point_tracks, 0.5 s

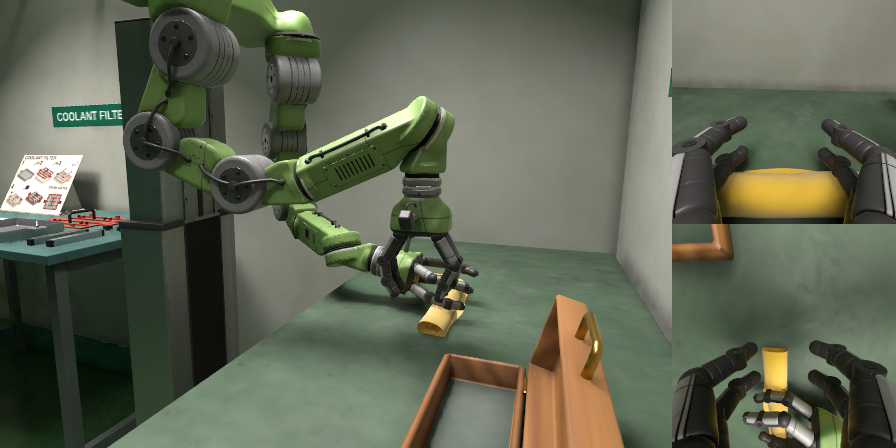R 134 103 747, 1 99 17, -91 -6 41, 55, tips 18 -36 147, 18 35 147, -18 35 147, -18 -35 147. L 238 119 868, 89 26 -37, -41 15 -90, 80, tips 18 48 147, 18 -48 147, -18 -49 146, -18 48 147. Base. Camera 311, 0 -99 -17
0: (420.2, 213.2, 0.727)
1: (442.0, 290.0, 0.732)
2: (396.0, 284.4, 0.763)
3: (0.018, -0.036, 0.147)
4: (0.018, 0.035, 0.147)
5: (-0.018, 0.035, 0.147)
6: (-0.018, -0.035, 0.147)
10: (402.1, 267.6, 0.912)
11: (458.2, 294.7, 0.823)
12: (467.2, 279.8, 0.913)
13: (0.018, 0.048, 0.147)
14: (0.018, -0.048, 0.147)
15: (-0.018, -0.049, 0.146)
16: (-0.018, 0.048, 0.147)
base: (0.000, 0.000, 0.000)

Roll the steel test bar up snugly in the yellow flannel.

0: (420.7, 213.4, 0.727)
1: (442.6, 290.2, 0.732)
2: (396.3, 284.6, 0.763)
4: (0.018, 0.036, 0.147)
5: (-0.018, 0.036, 0.147)
6: (-0.018, -0.036, 0.147)
10: (437.3, 276.9, 0.887)
11: (499.0, 306.2, 0.798)
12: (504.2, 289.5, 0.888)
15: (-0.018, -0.048, 0.146)
16: (-0.018, 0.047, 0.146)
